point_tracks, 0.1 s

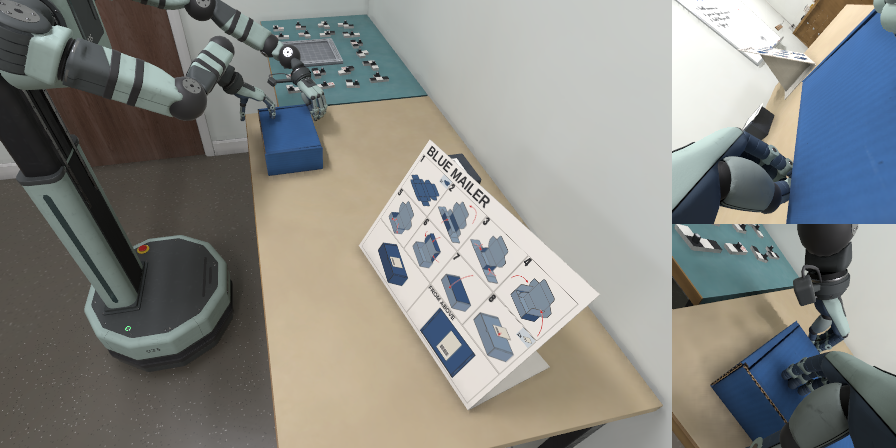R -242 -333 1234, 0 70 72, 95 -22 21, 75, tips 13 -5 105, 17 84 105, 4 82 105, -11 84 102. L -65 -339 1272, 18 84 51, -60 -32 73, 0, tips 12 -37 103, 18 -44 105, 4 -42 105, -10 -42 102. Base. Camera 1511, 1 -70 -71
0: (249.9, 76.8, 1.148)
1: (240.5, 116.9, 1.224)
2: (271.2, 111.8, 1.244)
3: (0.013, -0.005, 0.105)
4: (0.017, 0.084, 0.105)
5: (0.004, 0.082, 0.105)
6: (-0.011, 0.084, 0.102)
10: (306.1, 76.8, 1.210)
11: (312.7, 115.3, 1.279)
12: (316.3, 116.0, 1.264)
13: (0.012, -0.037, 0.103)
14: (0.018, -0.044, 0.105)
15: (0.004, -0.042, 0.105)
16: (-0.010, -0.042, 0.102)
base: (0.000, 0.000, 0.000)

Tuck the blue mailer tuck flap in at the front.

0: (250.4, 78.3, 1.153)
1: (240.6, 117.9, 1.228)
2: (270.3, 113.5, 1.249)
4: (0.017, 0.085, 0.105)
5: (0.005, 0.075, 0.106)
10: (306.0, 77.0, 1.211)
11: (312.6, 115.5, 1.280)
12: (316.2, 116.2, 1.265)
13: (0.013, -0.039, 0.102)
14: (0.017, -0.043, 0.104)
15: (0.004, -0.040, 0.105)
